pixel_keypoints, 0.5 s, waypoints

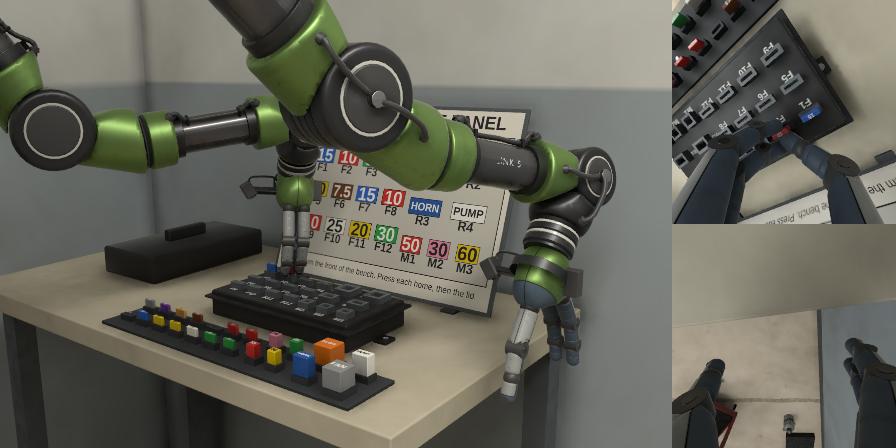R 244 176 904, 1 98 22, 66 -17 73, 126, tips 0 -75 146, 12 74 147, -12 74 147. L -68 64 1161, -4 100 1, -17 -1 98, 0, tips 0 4 143, 12 -11 147, -12 -2 144. Base. Camera 376, -1 -98 -22

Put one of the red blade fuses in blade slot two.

R705573500 L458445500455560505456562495t500512503i500497499m500490502 B500500500
